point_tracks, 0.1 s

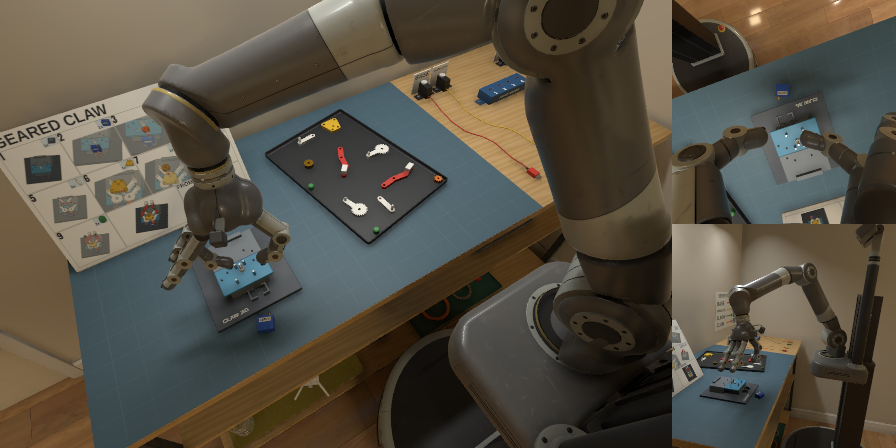R -156 68 629, 10 76 64, -99 15 -3, 39, tips 0 -32 159, 30 123 158, 0 30 160, -30 125 157. Base. Camera 1474, -4 -60 -80
0: (225.1, 207.6, 0.552)
1: (262.1, 259.4, 0.630)
2: (228.3, 264.7, 0.628)
3: (0.000, -0.032, 0.159)
4: (0.030, 0.123, 0.158)
5: (0.000, 0.030, 0.160)
6: (-0.030, 0.125, 0.157)
base: (0.000, 0.000, 0.000)

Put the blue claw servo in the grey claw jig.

0: (224.5, 210.3, 0.549)
1: (262.0, 266.4, 0.618)
2: (230.1, 264.1, 0.632)
3: (0.000, -0.032, 0.158)
4: (0.030, 0.125, 0.157)
5: (0.000, 0.031, 0.160)
6: (-0.030, 0.125, 0.156)
